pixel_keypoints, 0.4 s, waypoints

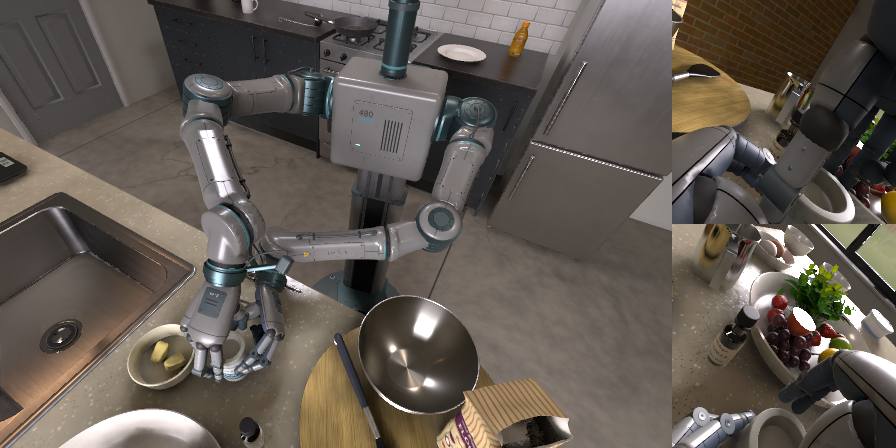R -182 211 566, -5 70 72, -32 67 -67, 76, tips 15 2 122, 23 93 122, 6 93 123, -8 32 78, -18 32 71. L -182 236 595, -67 71 -21, -70 -52 48, 48, tips 16 -14 122, 23 -76 123, 6 -76 123, -8 -28 65, -17 -31 57. Camera 647, 4 -70 -71

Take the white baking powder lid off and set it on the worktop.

R378628503403657484383708523t500514500i500484501m500483500r500500500l500500500 L445619500390679494407710506t501472493i499510499m500517495r499499498l500500500
